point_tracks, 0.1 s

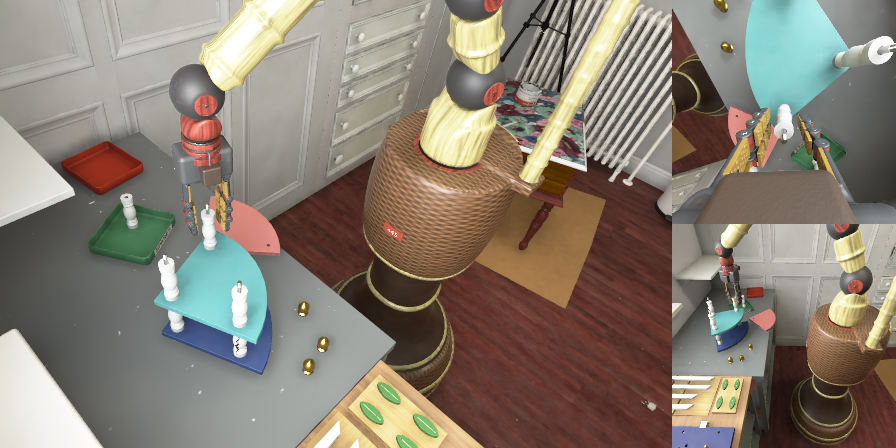R -248 -5 900, -13 70 70, -85 28 -44, 44. Base. Camera 1628, 14 -70 -70
0: (203.1, 172.2, 0.816)
1: (223.1, 215.8, 0.914)
2: (190.9, 225.0, 0.886)
base: (0.000, 0.000, 0.000)

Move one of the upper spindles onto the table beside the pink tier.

0: (203.1, 171.9, 0.816)
1: (213.2, 218.4, 0.905)
2: (201.0, 221.9, 0.894)
